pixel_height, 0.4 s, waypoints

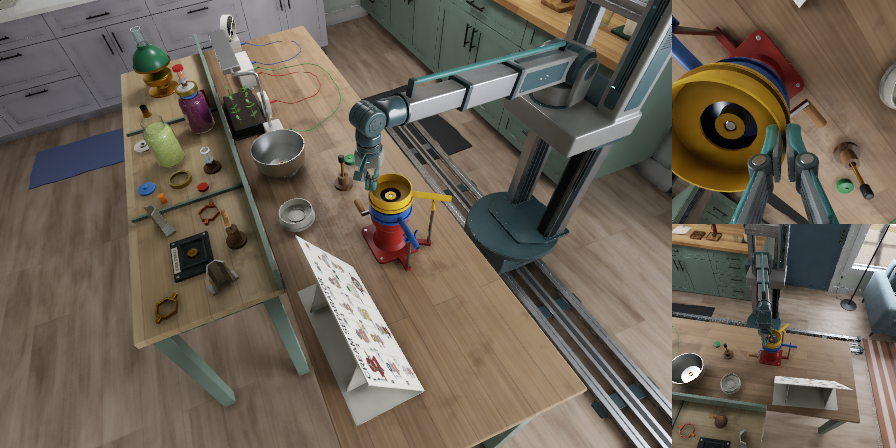R 25 819 812, 1 100 0, -96 1 29, 4. Camera 1071, -7 77 63, 100 9 0

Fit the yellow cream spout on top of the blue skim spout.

R370189229500500500515
